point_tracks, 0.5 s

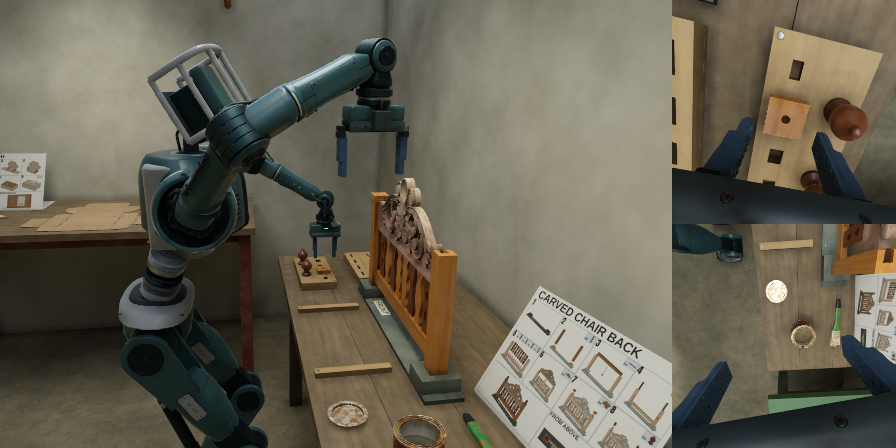R 69 -107 978, -2 96 27, 94 -8 34, 110. L -43 114 1891, -2 96 26, -98 2 -17, 59. Base. Camera 1419, 2 -96 -27
0: (372.8, 104.8, 0.946)
1: (339.1, 169.5, 0.956)
2: (400.3, 166.9, 1.000)
10: (324.1, 222.5, 1.859)
11: (313.1, 253.6, 1.884)
12: (333.9, 252.9, 1.898)
base: (0.000, 0.000, 0.000)

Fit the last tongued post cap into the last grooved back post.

0: (372.8, 105.1, 0.946)
1: (339.2, 169.7, 0.956)
2: (400.3, 167.2, 1.000)
10: (322.8, 231.3, 1.871)
11: (311.9, 262.2, 1.896)
12: (332.6, 261.4, 1.910)
